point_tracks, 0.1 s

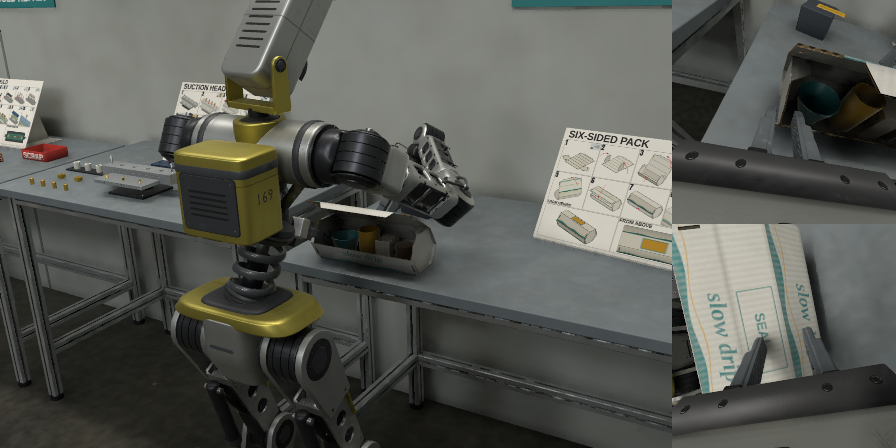R 123 -29 1925, -48 84 25, 53 5 85, 46. L -63 22 1942, 51 17 84, 83 14 -53, 20. Base. Camera 1545, -6 -94 -33
0: (409.5, 169.4, 1.894)
1: (378.4, 210.2, 1.897)
2: (391.1, 211.9, 1.953)
10: (282.4, 223.7, 1.841)
11: (316.4, 233.2, 1.931)
12: (303.2, 230.8, 1.953)
base: (0.000, 0.000, 0.000)

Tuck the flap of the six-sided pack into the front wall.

0: (410.9, 171.8, 1.902)
1: (378.6, 211.3, 1.898)
2: (390.9, 214.7, 1.954)
10: (283.7, 223.8, 1.821)
11: (318.0, 233.4, 1.911)
12: (304.6, 231.0, 1.933)
